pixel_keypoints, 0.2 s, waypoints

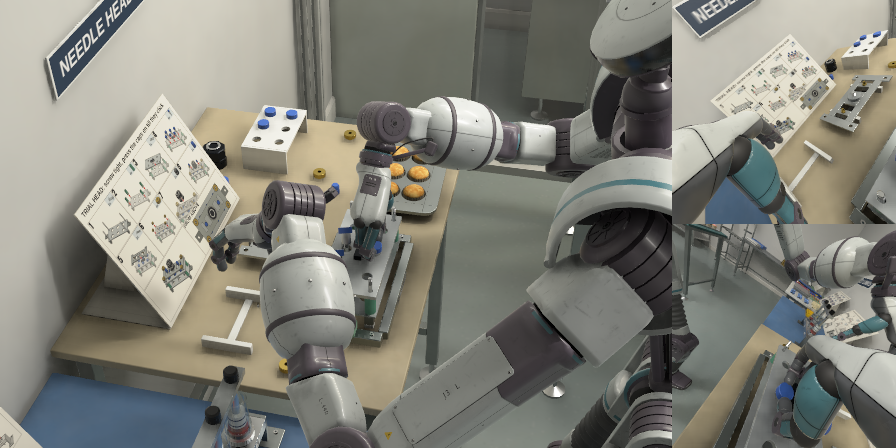R 71 51 1886, -1 79 61, -33 57 -75, 11, tips 24 35 133, 26 78 135, 8 55 79. L -145 91 1754, 2 77 64, 81 36 -47, 119, tips 22 14 152, 30 -130 153, 6 -130 155. Base. Camera 1349, -3 -77 -64

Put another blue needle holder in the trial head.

R537469503536537501534546505t500504499i501494498m500500500 L416497500450594501392551500t500500500i500500501m500499500 B500500500
